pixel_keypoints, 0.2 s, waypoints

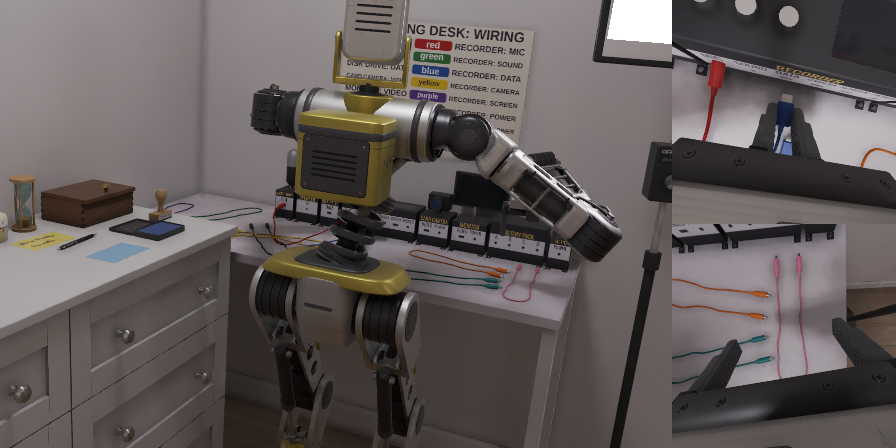R 470 23 1808, 3 73 68, 97 13 -19, 110. L 93 -12 2153, 10 78 62, 92 17 -36, 18. Base. Camera 1346, 8 -96 -26

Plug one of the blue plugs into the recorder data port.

R697457500 L528444501534494502528492499 B500500500
